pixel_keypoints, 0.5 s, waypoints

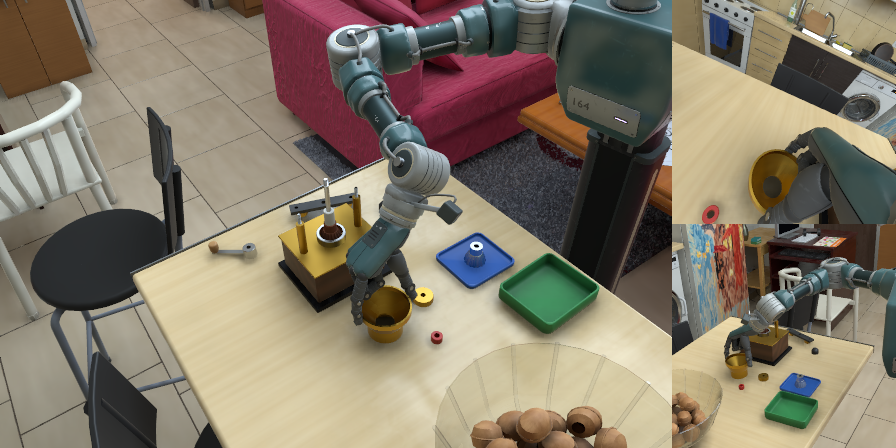R 76 128 945, 19 86 48, -88 37 -30, 59, tips 15 -5 125, 15 95 126, 6 45 62, -10 43 56, -22 42 51. Camera 796, -7 -74 -67

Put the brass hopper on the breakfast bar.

R534524501570602502522636499t500494498i500510498m500498507r500499505l500498503
